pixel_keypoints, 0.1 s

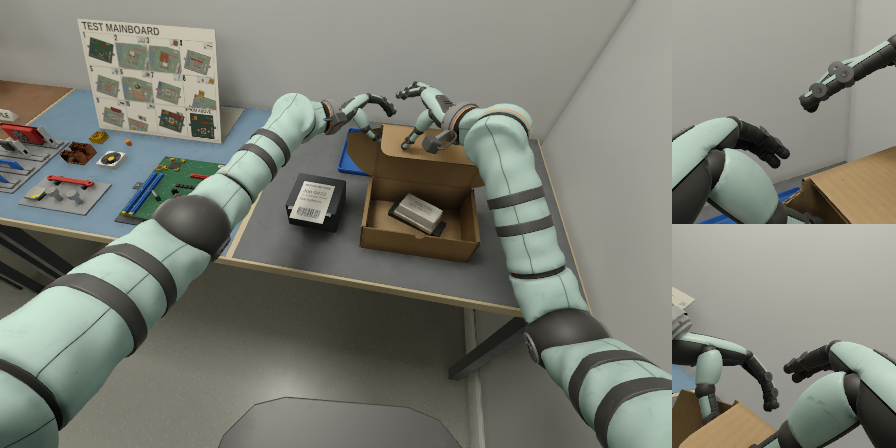R 132 -201 593, -45 10 89, -7 -100 7, 81, tips 16 -12 103, 18 89 104, 3 90 105. L 106 -210 653, 82 40 41, -32 91 -26, 59, tips 13 -3 105, 18 -75 105, 4 -75 105. Base. Camera 607, -1 -60 -80

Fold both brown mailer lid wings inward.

R619312521572388521568313513t495493497i500500500m500500500 L502302502543373503553331500t495495500i500500500m500501500 B500500500
